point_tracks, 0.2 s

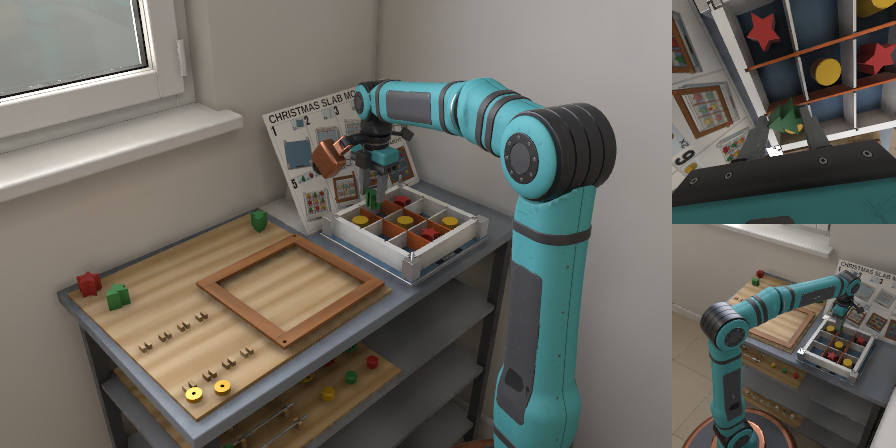R 85 -72 1397, -1 86 50, 65 39 -65, 44. Camera 753, 1 -86 -51
0: (374.0, 144.2, 1.336)
1: (362.2, 187.3, 1.417)
2: (381.1, 197.0, 1.376)

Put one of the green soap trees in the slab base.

0: (383.3, 144.0, 1.357)
1: (372.6, 187.3, 1.434)
2: (389.3, 195.0, 1.400)
